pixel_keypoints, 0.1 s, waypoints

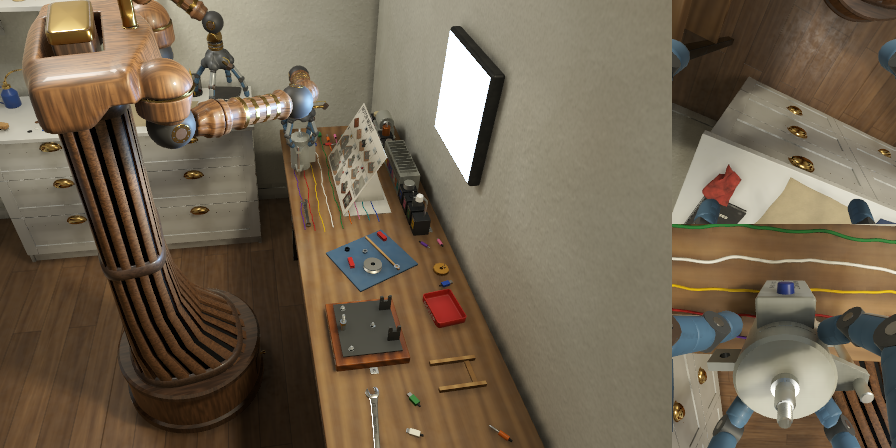R -153 -362 2303, -3 76 65, -55 53 -64, 92, tips 0 -60 179, 52 0 179, 0 52 179, -52 0 179. L -477 -554 2259, -2 77 64, -16 63 -76, 195, tips 0 110 179, 110 0 179, 0 -110 179, -110 0 179. Base. Camera 2166, 2 -77 -64

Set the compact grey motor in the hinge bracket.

R463334500470364498456379501t500507500i499500500m500499500r505500500 L382259500376318500393283500 B500500500
